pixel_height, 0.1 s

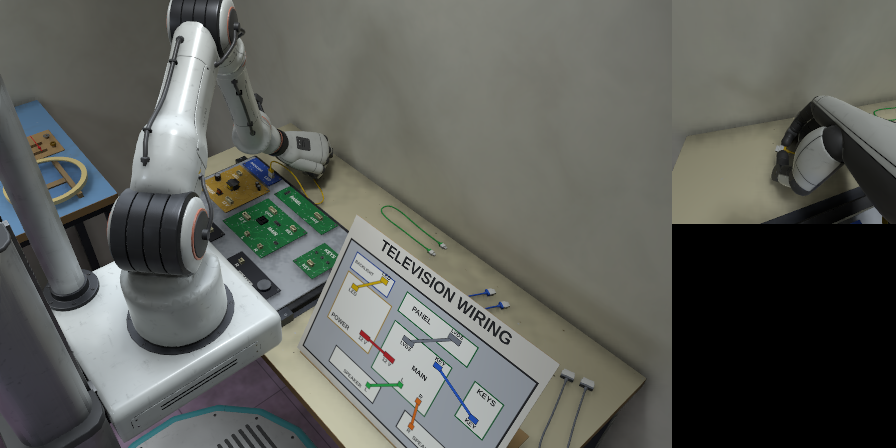R -77 969 1320, -6 86 51, 99 0 12, 1, tips 25 49 154, 26 81 156, 9 62 95, -14 58 85, -30 58 76. Base. Camera 967, 0 67 74, 100 0 0

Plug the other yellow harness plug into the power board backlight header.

R306161000500500500499t500506497i501494497m500500496r499501496l500501497 B500500500
